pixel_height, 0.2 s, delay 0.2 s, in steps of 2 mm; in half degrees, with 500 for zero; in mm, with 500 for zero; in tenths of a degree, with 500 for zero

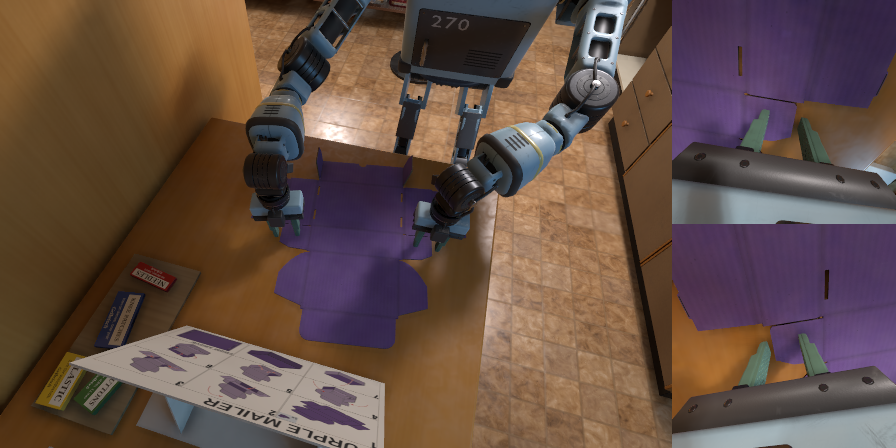R -114 769 514, 10 100 -1, 100 -10 -1, 41. L 222 769 479, -9 100 1, 98 9 -19, 41. Base. Camera 1544, 1 82 57, 100 -1 0

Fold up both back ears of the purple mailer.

R289230387500500500499 L421242386500500501499 B500500500
